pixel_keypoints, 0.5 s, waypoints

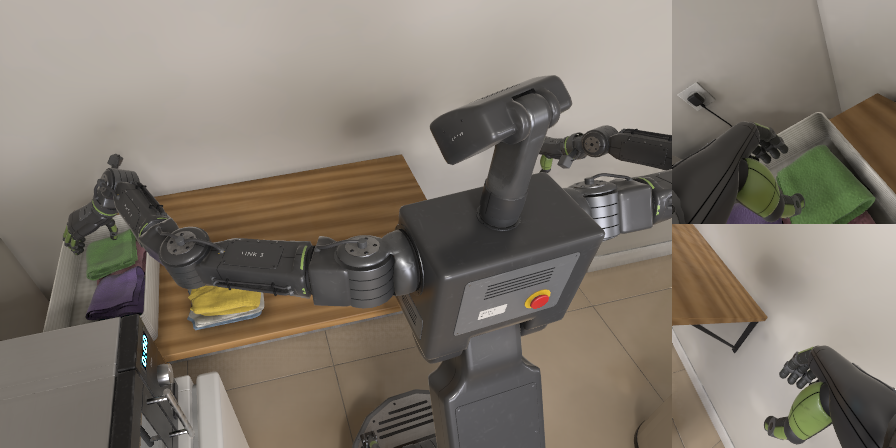R 523 -146 1342, -12 57 81, -65 -66 37, 53, tips 15 13 125, 21 81 125, 4 80 125, -12 81 122, -28 83 110. L -581 34 1184, -8 59 80, 97 -14 20, 57, tips 15 -11 124, 21 -83 125, 4 -83 125, -13 -83 122, -27 -86 109. Base. Camera 1863, -3 -71 -71

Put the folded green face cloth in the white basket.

R708374500697431501678409499t500500500m500500500r499499501l500500500 L243446461282495460244504462t500500500i500500500m500500500r500500500l499500500 B500500500
